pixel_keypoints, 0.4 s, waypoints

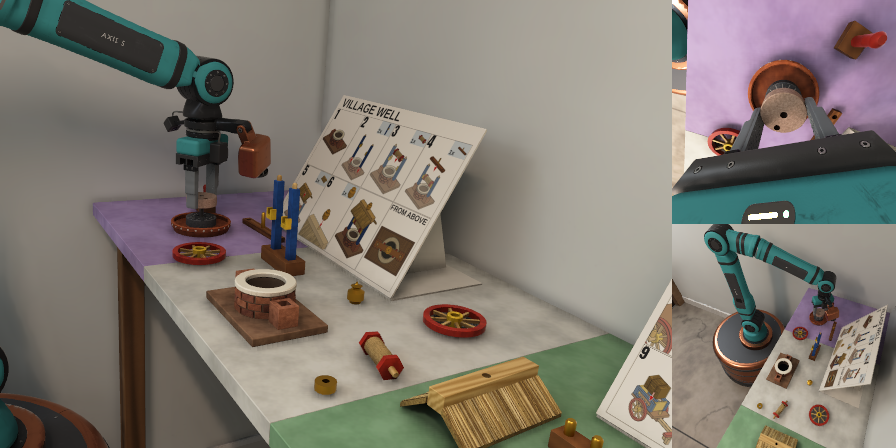R -258 -49 1254, -8 95 29, 36 -24 90, 57. Camera 396, 8 -95 -29

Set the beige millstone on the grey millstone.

R367384504356482508375470501
